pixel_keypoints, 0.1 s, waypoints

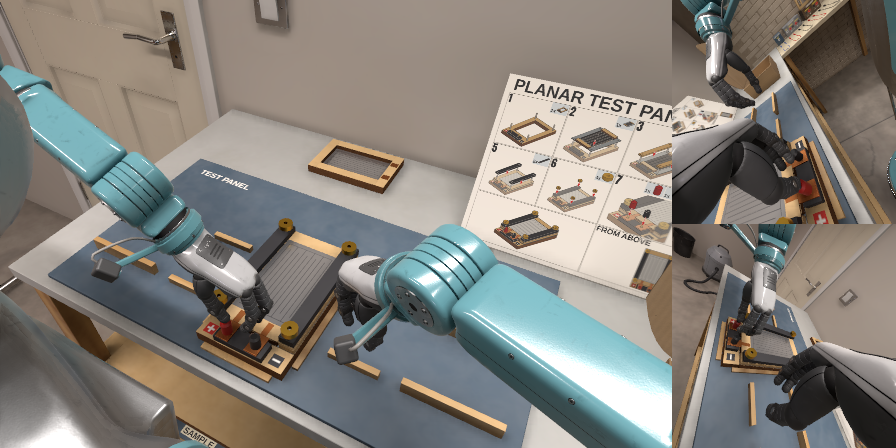R 32 127 575, 0 74 67, -37 -62 69, 26, tips 15 26 124, 24 67 126, 7 67 125. L -140 130 655, 0 74 67, -97 -15 16, 18, tips 15 -30 124, 24 -63 125, 6 -64 125. Base. Camera 614, 0 -74 -67

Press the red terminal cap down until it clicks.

R528552500531673503518634498t500499500i500500500m500500500 L388561516387643515415651514t499502500i500500500m500500500 B500499500
